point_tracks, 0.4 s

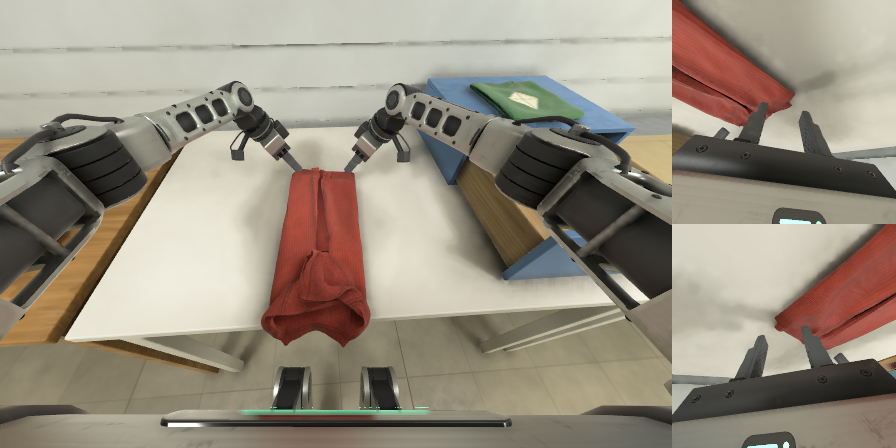R 51 -170 633, -43 39 82, -53 63 -58, 48. L -123 -175 637, 43 40 81, -51 -64 58, 45. Base. Head 0 52. Camera 1217, 0 -62 -78
0: (377.9, 132.2, 0.535)
1: (358.8, 157.3, 0.653)
2: (347.2, 168.7, 0.613)
10: (262.6, 130.8, 0.540)
11: (287.5, 156.3, 0.656)
12: (296.6, 167.2, 0.618)
base: (0.000, 0.000, 0.000)
head: (0.001, 0.900)

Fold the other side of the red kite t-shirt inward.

0: (375.1, 141.4, 0.554)
1: (357.1, 164.1, 0.672)
2: (345.7, 175.6, 0.632)
10: (266.0, 139.6, 0.560)
11: (289.6, 162.7, 0.676)
12: (298.5, 173.7, 0.639)
